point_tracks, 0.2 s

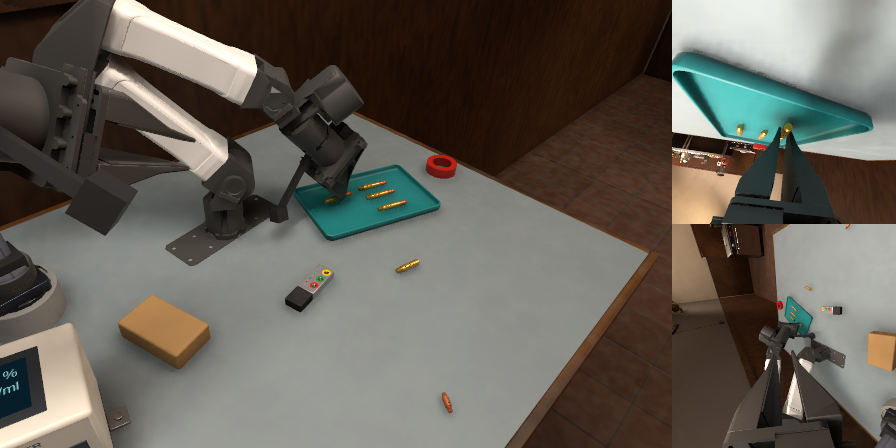R -124 -56 385, 51 -1 86, -26 95 17, 19. L 5 -53 881, 48 34 81, -63 -51 59, 9. Camera 527, 5 -78 -62
0: (8.8, 127.2, 0.282)
1: (180.7, 125.5, 0.382)
2: (170.3, 175.1, 0.388)
10: (301.7, 163.5, 0.784)
11: (332.6, 189.5, 0.889)
12: (342.9, 197.2, 0.872)

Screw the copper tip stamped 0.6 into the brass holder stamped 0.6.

0: (9.1, 127.1, 0.282)
1: (180.7, 125.7, 0.382)
2: (170.4, 174.8, 0.388)
10: (302.0, 166.6, 0.788)
11: (333.9, 192.4, 0.892)
12: (342.6, 198.8, 0.877)
